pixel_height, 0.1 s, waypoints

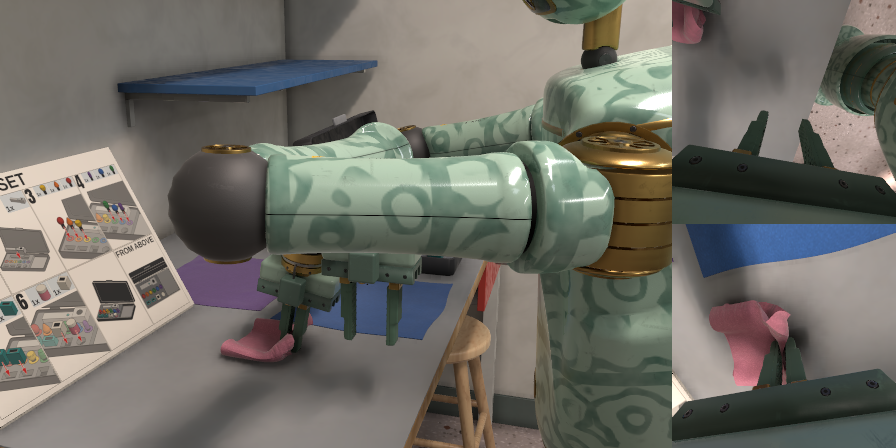R -71 455 981, -17 98 6, 93 18 -30, 7. L 39 367 819, -1 100 0, 95 1 -32, 42. Base. Camera 469, 0 27 96, 100 1 0

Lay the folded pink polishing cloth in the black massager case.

R288341012500500499499 L369330102500500500500 B500500500
